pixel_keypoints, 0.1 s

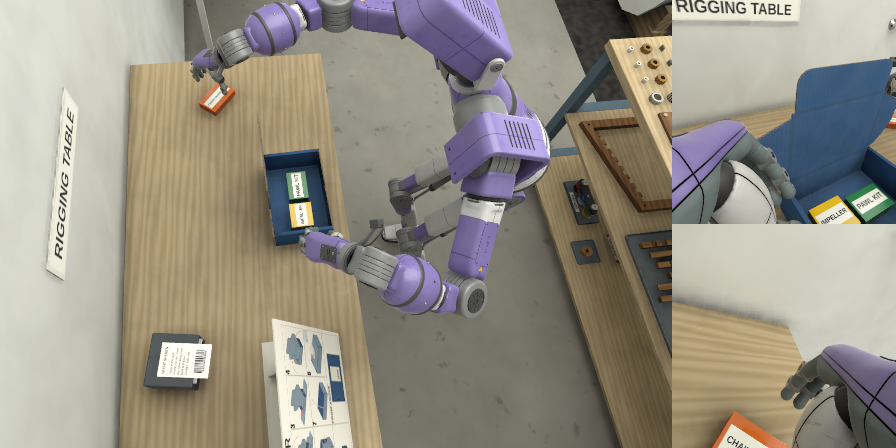R -360 -405 1410, -6 40 92, -85 -50 16, 76, tips 15 2 124, 21 92 125, 4 92 125, -12 93 122. L -29 22 1122, -2 -21 98, 100 8 3, 21, tips 15 -29 124, 21 -65 126, 4 -65 125, -13 -65 121. Base. Camera 2108, 6 -39 -92

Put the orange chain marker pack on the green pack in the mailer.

R368249505390306505361281505t500500500i500500500m500500500r500500500 L486533500496514500476512500t500501500i500500500m500500500r500500500 B500500500
